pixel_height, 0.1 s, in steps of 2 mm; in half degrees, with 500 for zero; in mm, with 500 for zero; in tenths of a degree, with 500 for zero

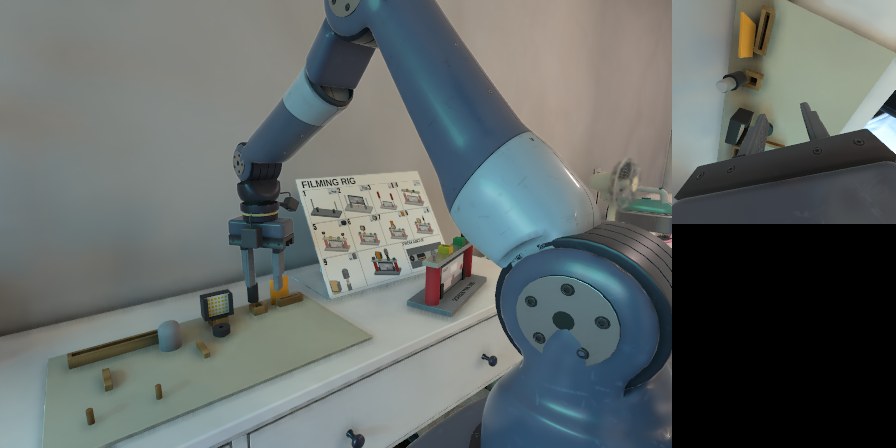R -140 252 667, 0 100 1, 95 1 -30, 48. Base. Camera 1263, 0 21 98, 100 1 0

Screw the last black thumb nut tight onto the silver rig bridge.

R240289501500482500500
